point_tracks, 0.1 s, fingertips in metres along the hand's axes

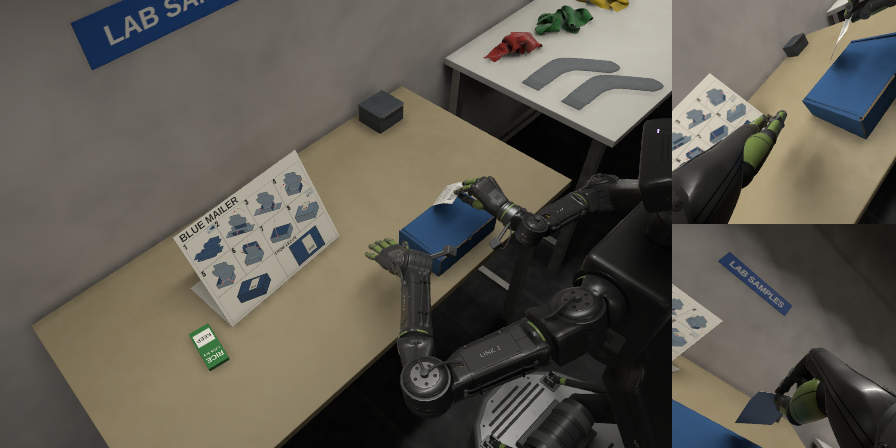R 335 -86 1564, -53 -11 84, -40 -84 -36, 0, tips 14 38 123, 18 48 125, 6 45 63, -11 43 56, -22 42 51. L 159 131 1483, 5 61 79, 37 72 -59, 29, tips 59 -102 75, 26 -143 98, 4 -150 105, -17 -143 99, -38 -118 91. Base. Camera 2186, -7 -65 -76
0: (491.3, 194.6, 1.463)
1: (459.1, 194.6, 1.568)
2: (456.7, 188.3, 1.560)
3 thumb: (0.014, 0.038, 0.123)
4 index: (0.018, 0.048, 0.125)
5 middle: (0.006, 0.045, 0.063)
6 ring: (-0.011, 0.043, 0.056)
7 little: (-0.022, 0.042, 0.051)
10: (398.2, 246.8, 1.389)
11: (400.6, 281.2, 1.469)
12: (392.4, 266.6, 1.498)
13 thumb: (0.059, -0.102, 0.075)
14 index: (0.026, -0.143, 0.098)
15 middle: (0.004, -0.150, 0.105)
16 ring: (-0.017, -0.143, 0.099)
17 little: (-0.038, -0.118, 0.091)
base: (0.000, 0.000, 0.000)

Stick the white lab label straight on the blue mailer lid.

0: (491.6, 194.9, 1.464)
1: (459.2, 195.1, 1.568)
2: (456.9, 188.5, 1.561)
3 thumb: (0.014, 0.047, 0.120)
4 index: (0.019, 0.039, 0.121)
6 ring: (-0.011, 0.044, 0.056)
10: (397.9, 246.9, 1.389)
11: (400.3, 281.0, 1.470)
12: (392.5, 266.3, 1.498)
13 thumb: (0.055, -0.103, 0.075)
14 index: (0.026, -0.143, 0.097)
15 middle: (0.004, -0.154, 0.101)
16 ring: (-0.018, -0.145, 0.097)
17 little: (-0.040, -0.121, 0.087)
